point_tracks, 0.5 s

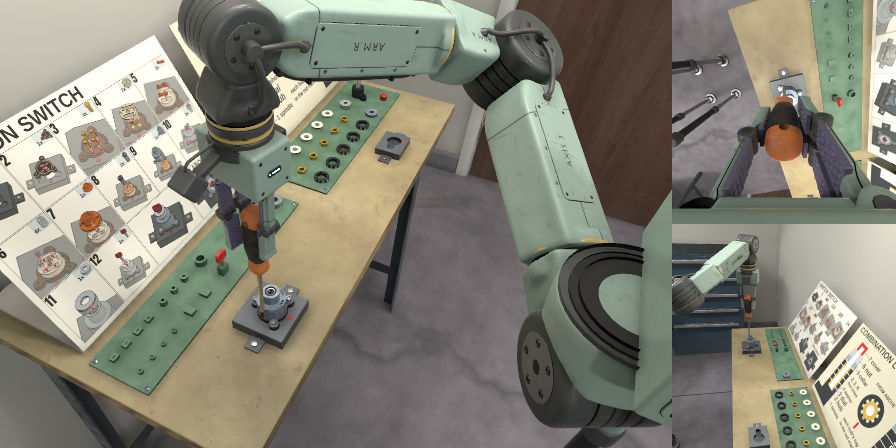R -97 15 585, -4 71 70, -78 -46 43, 30. Base. Camera 1457, 4 -71 -71
0: (243.5, 153.6, 0.501)
1: (268.2, 246.0, 0.574)
2: (238.2, 225.8, 0.596)
base: (0.000, 0.000, 0.000)

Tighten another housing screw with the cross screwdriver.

0: (224.0, 146.5, 0.509)
1: (253.4, 224.5, 0.599)
2: (219.3, 231.7, 0.589)
